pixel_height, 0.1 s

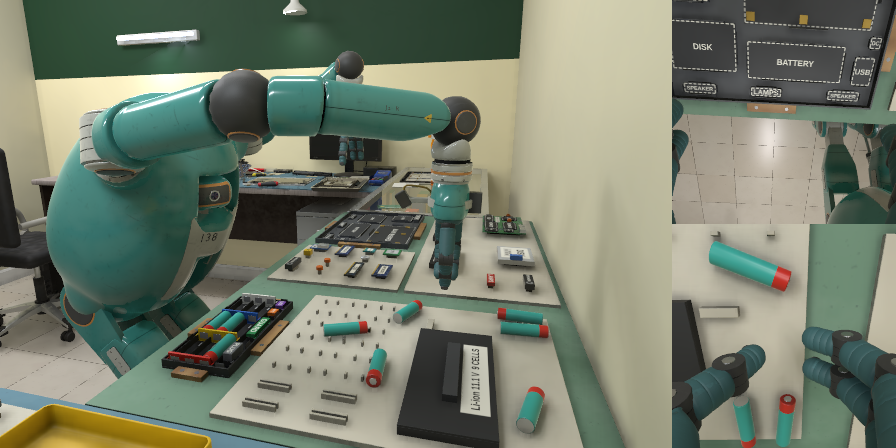R 168 253 699, -2 100 1, 25 0 97, 24, tips 0 -21 145, 12 20 146, -12 20 146. L 36 123 1272, 0 100 0, -29 0 -96, 126, tips 0 75 145, 12 -74 147, -12 -74 147. Base. Camera 327, 0 24 97, 100 2 0

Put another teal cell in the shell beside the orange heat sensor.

R458276067498513499499t500500500i500500500m500500500 L349156203500500500500 B500500500
